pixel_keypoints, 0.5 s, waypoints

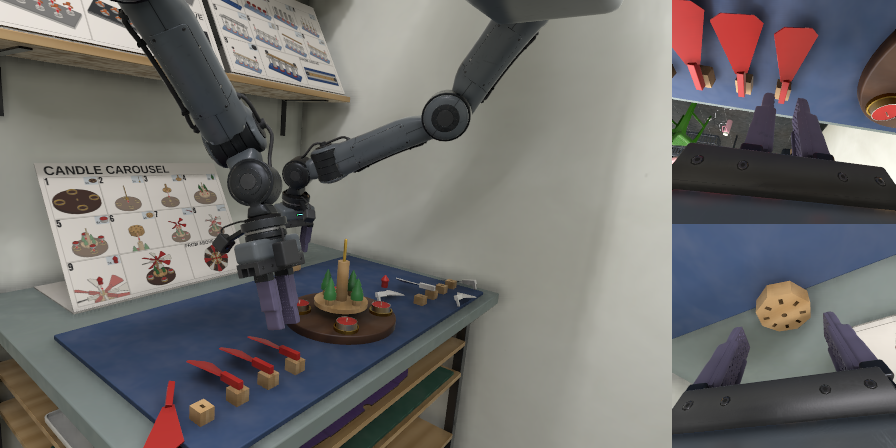R -123 64 1131, -17 91 38, -78 12 -62, 82. L -80 143 658, 20 98 -2, 62 -11 78, 22. Base. Camera 1203, 7 -98 -19

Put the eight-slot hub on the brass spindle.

R457494507467551506435562507 L431523500456633500436645500
